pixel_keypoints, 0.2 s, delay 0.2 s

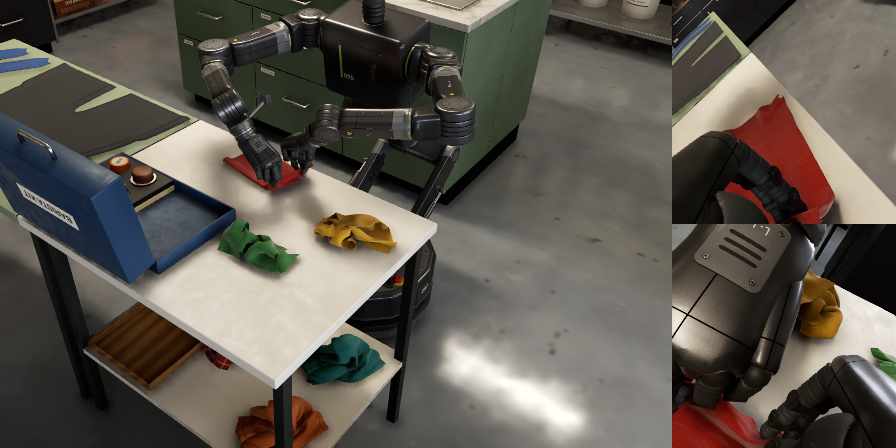R -166 -117 1771, 10 71 70, 69 46 -56, 0, tips 16 41 125, 25 51 126, 6 50 124, -10 43 56, -22 42 51. L -96 -155 1824, -7 76 64, 72 49 -50, 0, tips 14 -35 125, 24 -49 125, 7 -50 126, -10 -43 56, -22 -42 51. Base. Camera 1044, 3 -79 -61

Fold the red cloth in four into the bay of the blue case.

R429377500434428500439433500t502525489i495488495m500491496r500499500l500500500 L466355500466414500461409500t503474490i497509496m498512494r500500500l500500500 B500500500
